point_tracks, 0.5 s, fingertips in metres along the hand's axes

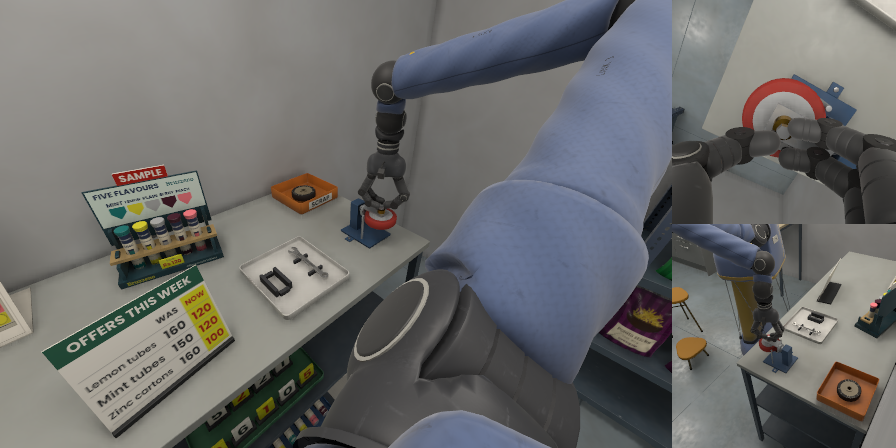R 143 -55 883, 0 83 56, -93 -21 31, 2, tips 0 -15 159, 15 13 161, -15 6 158. Base. Head -62 34. Camera 580, 0 -83 -56
0: (384.6, 169.3, 0.816)
1: (384.5, 206.1, 0.880)
2: (377.5, 204.7, 0.887)
3 thumb: (0.000, -0.015, 0.159)
4 index: (0.015, 0.013, 0.161)
5 middle: (-0.015, 0.006, 0.158)
base: (0.000, 0.000, 0.000)
head: (-1.084, 0.591)

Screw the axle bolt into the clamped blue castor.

0: (386.0, 170.0, 0.813)
1: (384.0, 207.7, 0.873)
2: (380.7, 204.7, 0.888)
3 thumb: (0.000, -0.014, 0.158)
4 index: (0.015, 0.012, 0.160)
head: (-1.083, 0.591)
